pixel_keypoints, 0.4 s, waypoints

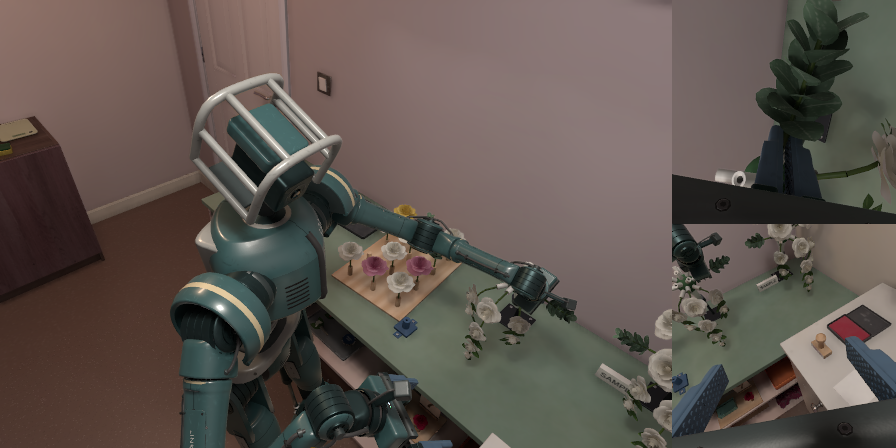R 156 329 781, 80 24 55, 33 59 -74, 110. L 549 196 1199, 51 30 81, -61 79 10, 4. Base. Camera 1147, 2 -79 -61

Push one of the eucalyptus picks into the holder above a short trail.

R536775502571730501606830501 L697596498699617499709600498 B499500502
